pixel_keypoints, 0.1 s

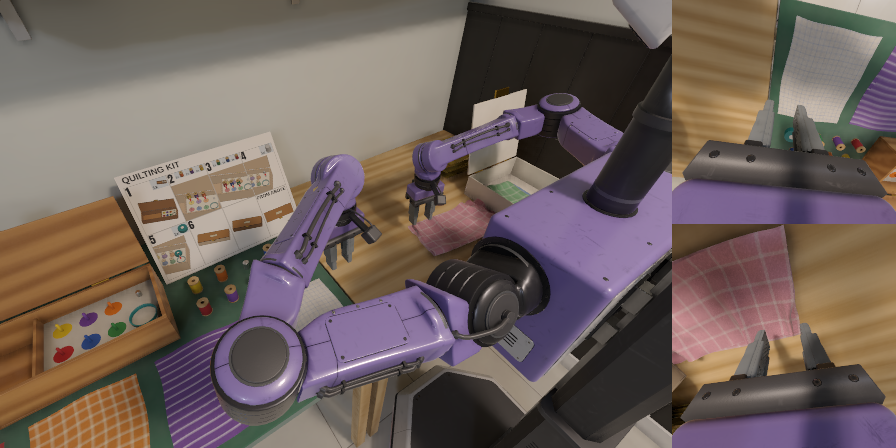R 256 -21 1005, 5 73 68, -92 30 -25, 44. L 7 74 719, 2 74 67, -84 37 -38, 29. Base. Camera 717, -2 -74 -67

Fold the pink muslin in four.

R590446476596488479575500478 L501487500 B500500500
